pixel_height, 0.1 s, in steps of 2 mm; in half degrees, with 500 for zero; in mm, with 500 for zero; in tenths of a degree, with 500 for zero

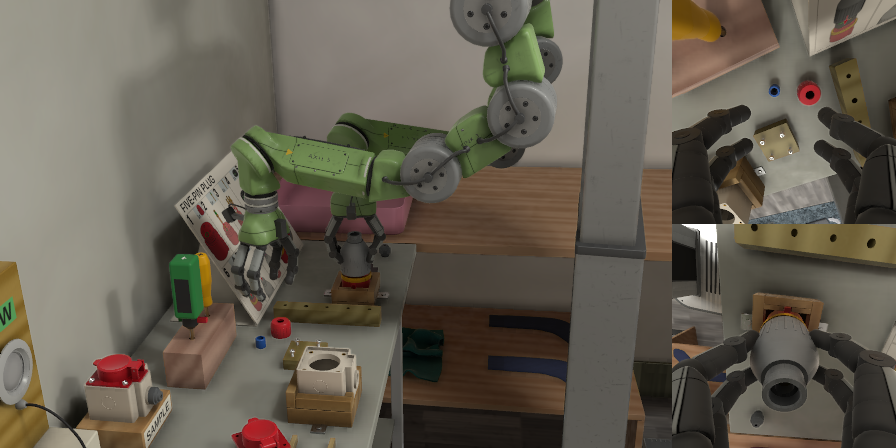R 12 706 1590, 0 100 1, -100 0 4, 43, tips 20 -29 145, 18 30 145, -18 29 146, -18 -29 146. L -153 672 1394, 0 100 0, 58 0 82, 62, tips 18 39 146, 18 -39 146, -18 -39 146, -18 39 146. Base. Camera 1582, -1 37 93, 100 4 0

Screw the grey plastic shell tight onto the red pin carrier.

R354253438500541500485t499534485i500452475m500453475r500547475 L267283455500500500501t500500500i500499500m500499500r500501500 B500500500
